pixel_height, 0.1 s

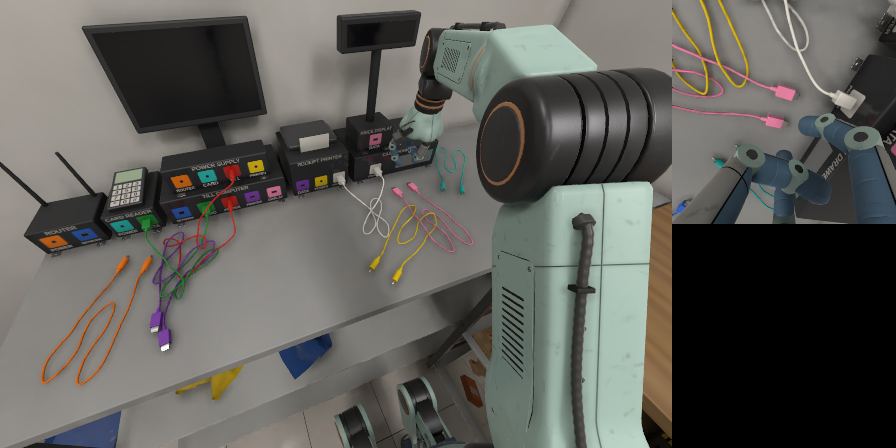R 190 384 575, -3 99 11, -24 -11 97, 36, tips 0 29 102, 21 12 146, -22 12 147. Base. Head -21 47. Camera 490, 0 73 68, 100 0 0

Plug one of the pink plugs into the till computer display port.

R407172076500489500499t500500500i500500500m500499500
